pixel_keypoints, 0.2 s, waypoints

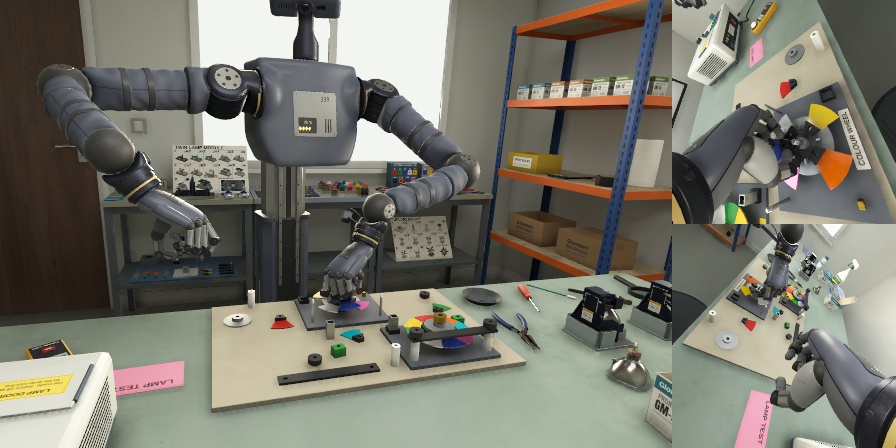R -267 68 748, -3 97 25, 99 -1 14, 18, tips 17 24 107, 17 70 108, 6 44 74, -10 40 66, -21 39 60. L 19 175 937, 9 97 23, 82 -20 54, 10, tips 19 -29 107, 18 -64 108, 6 -44 69, -10 -41 61, -21 -39 55. Base. Camera 444, 3 -97 -24

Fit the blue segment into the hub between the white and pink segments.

R347456500338555499363555500t500501500i500500500m500500500r500501499l500500500 L503538499512612497503616501t499498499i500503500m500500500r500500500l500500501
